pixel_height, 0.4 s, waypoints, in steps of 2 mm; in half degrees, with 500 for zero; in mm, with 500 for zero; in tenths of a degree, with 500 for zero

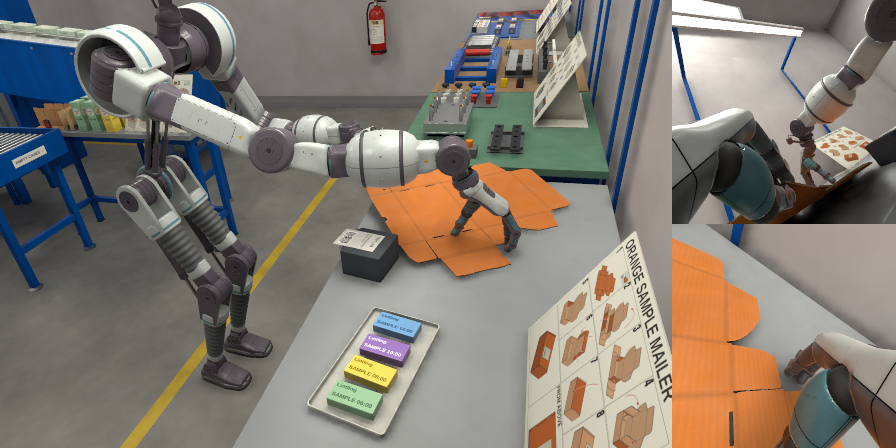R 311 732 1102, -16 99 5, 93 16 -32, 117, tips 21 -11 153, 30 127 154, 6 127 154. L 81 661 1502, 41 50 -76, -21 86 46, 0, tips 21 -47 152, 29 -65 153, 7 -66 154. Base. Camera 1565, -5 51 86, 99 10 0

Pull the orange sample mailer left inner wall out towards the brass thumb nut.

R480235417500500500501t500500500m500500500 L382156455502501501500t502479492i500513494m500510495 B500500500
